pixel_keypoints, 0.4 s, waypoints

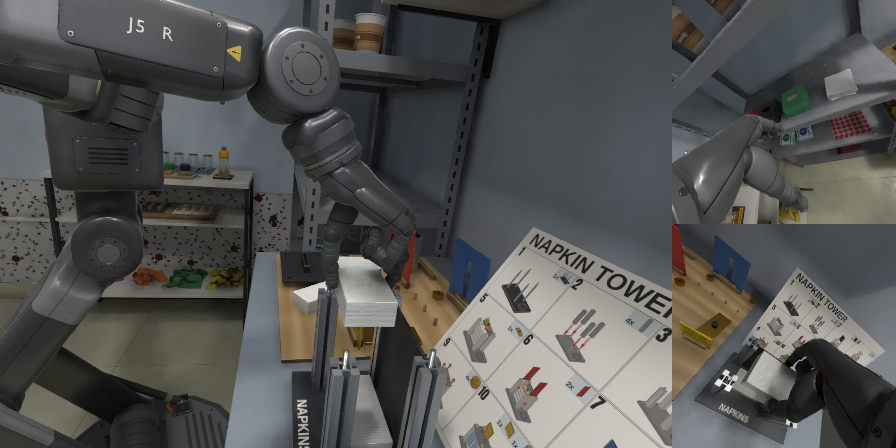R 30 63 405, -16 95 28, 98 11 17, 31, tips 15 14 125, 15 77 125, 6 45 62, -10 43 56, -22 42 51. L -324 -412 1210, -9 95 30, -88 6 -46, 96, tips 15 12 123, 21 -106 124, 4 -106 125, -13 -107 122, -28 -104 102. Base. Camera 399, 9 -95 -30

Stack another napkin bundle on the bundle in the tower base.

R536557574503689573531692565t501511499i501490498m500500500r500500501l501500501 L405261500 B500500500
